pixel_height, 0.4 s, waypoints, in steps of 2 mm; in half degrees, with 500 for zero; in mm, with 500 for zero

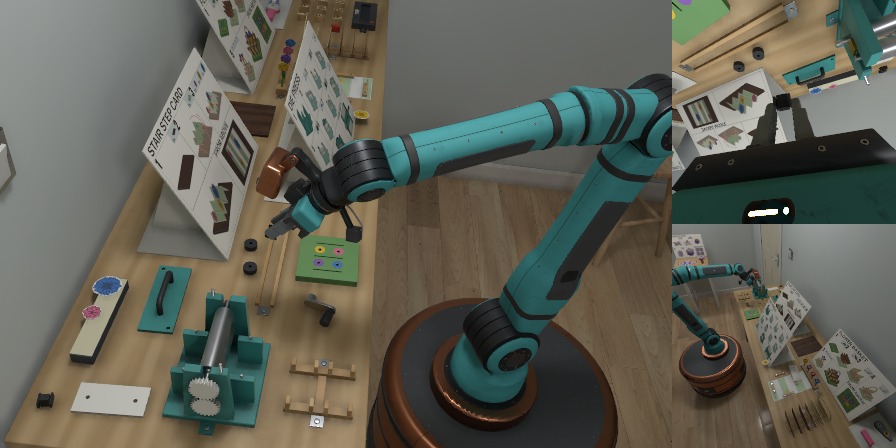R -41 790 872, -62 76 19, -28 1 -96, 22. Camera 1783, 6 66 75, 100 -9 0

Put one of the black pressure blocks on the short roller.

R235263497499481500478
